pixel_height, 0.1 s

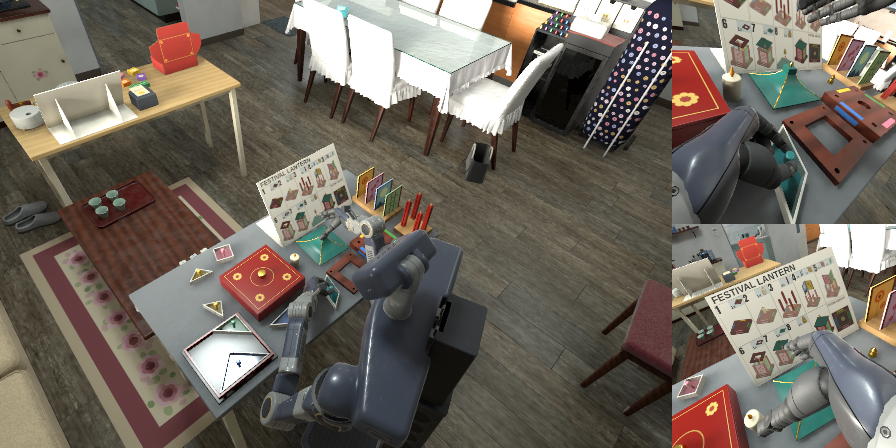R 9 1109 1038, -77 64 -1, -1 1 100, 96, tips 15 -12 123, 21 106 124, 4 106 125, -13 107 122, -28 104 102. L 45 1274 870, 69 63 36, 46 0 -89, 4, tips 15 -32 124, 16 -58 126, 6 -44 74, -10 -40 66, -21 -39 60. Base. Camera 1315, 4 73 69, 100 -5 0

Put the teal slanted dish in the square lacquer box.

Rt500500500 L329287041500500500496t501487496i502511496m500500497r500500497l501500497 B500500500
